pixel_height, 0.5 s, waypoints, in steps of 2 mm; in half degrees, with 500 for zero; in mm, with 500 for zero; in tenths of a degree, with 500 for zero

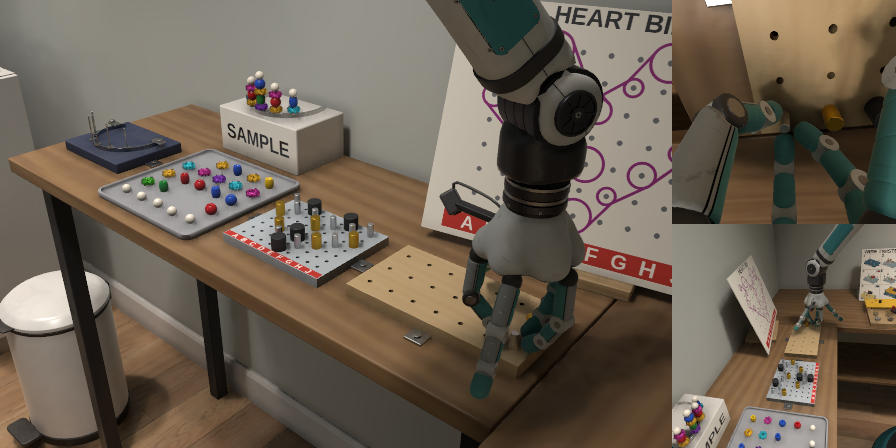R 186 440 581, 0 100 0, 98 0 -21, 17, tips 0 -16 147, 111 -36 131, 10 13 146, -9 14 147, -109 -35 133. Base. Camera 1280, 0 47 88, 100 1 0

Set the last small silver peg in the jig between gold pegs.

R513330420500500500495t500504500i502499498m498498500r502496500l495498496 B500500500
